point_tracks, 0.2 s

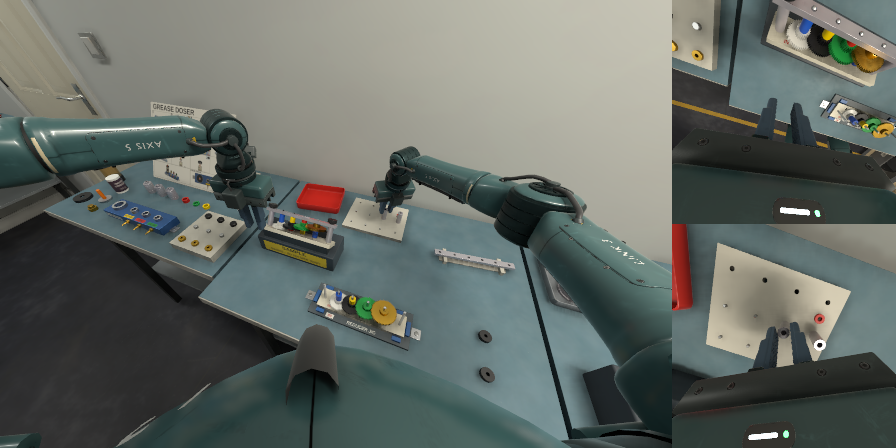R 166 -49 744, -4 53 85, 99 -12 12, 18. L -187 -3 519, 0 72 70, 97 16 -17, 21. Base. Camera 542, 0 -72 -70
0: (394.6, 183.8, 0.642)
1: (379.4, 208.8, 0.742)
2: (390.5, 207.5, 0.747)
10: (238.9, 177.1, 0.435)
11: (262.4, 223.1, 0.515)
12: (246.3, 220.2, 0.522)
base: (0.000, 0.000, 0.000)

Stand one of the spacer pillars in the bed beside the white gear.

0: (394.6, 183.8, 0.642)
1: (382.1, 208.5, 0.743)
2: (387.8, 207.8, 0.745)
10: (238.9, 177.2, 0.435)
11: (262.5, 223.2, 0.515)
12: (246.3, 220.3, 0.522)
